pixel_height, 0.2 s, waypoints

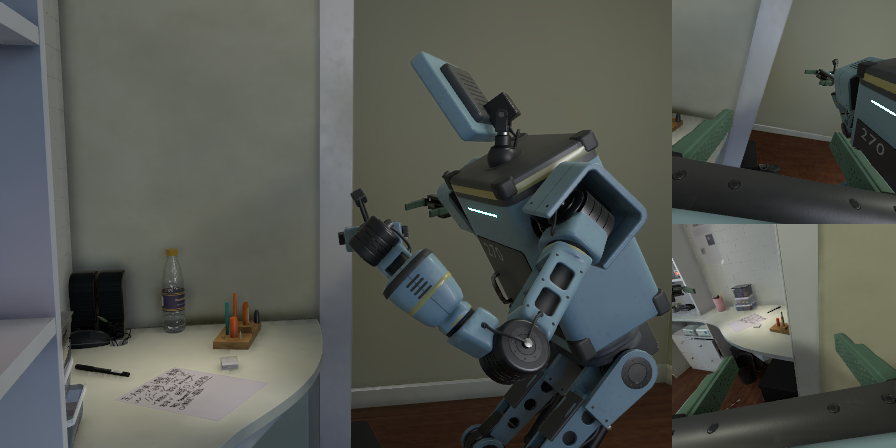R 263 196 1861, -85 17 -49, -51 -8 86, 110. L 81 185 1283, 6 7 100, 99 -13 -5, 110. Base. Camera 506, 0 13 99, 100 0 0

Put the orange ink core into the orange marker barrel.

R419209310500500500500 L372232321500500500500 B578554360
